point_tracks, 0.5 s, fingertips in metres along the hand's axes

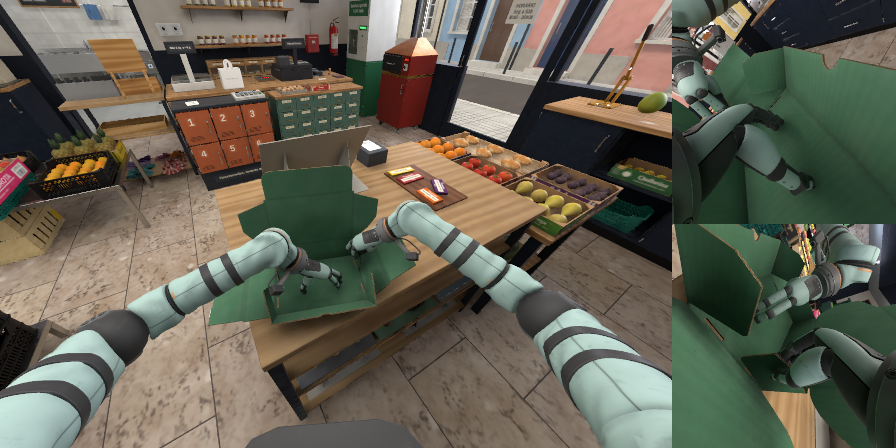R 63 85 647, -12 48 87, -99 5 -16, 0, tips 12 34 104, 22 44 105, 4 45 104. L -41 176 614, 2 74 68, -98 13 -12, 81, tips 13 6 103, 18 -89 104, 4 -90 105. Base. Camera 1417, 0 -74 -67
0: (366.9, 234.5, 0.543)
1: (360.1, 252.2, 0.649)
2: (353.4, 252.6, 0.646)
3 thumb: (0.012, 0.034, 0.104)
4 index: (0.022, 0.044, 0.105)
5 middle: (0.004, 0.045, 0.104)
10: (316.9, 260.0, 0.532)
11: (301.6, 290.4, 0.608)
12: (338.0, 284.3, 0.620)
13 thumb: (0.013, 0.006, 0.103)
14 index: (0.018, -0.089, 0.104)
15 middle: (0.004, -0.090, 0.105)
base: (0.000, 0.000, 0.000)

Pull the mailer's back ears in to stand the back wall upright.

0: (367.3, 239.0, 0.544)
1: (360.4, 256.0, 0.651)
2: (353.7, 256.4, 0.647)
3 thumb: (0.017, 0.053, 0.096)
4 index: (0.017, 0.030, 0.099)
5 middle: (0.003, 0.041, 0.103)
10: (317.1, 260.9, 0.537)
11: (303.3, 290.7, 0.612)
12: (334.9, 285.5, 0.624)
13 thumb: (0.011, 0.005, 0.103)
15 middle: (0.001, -0.082, 0.107)
base: (0.000, 0.000, -0.001)
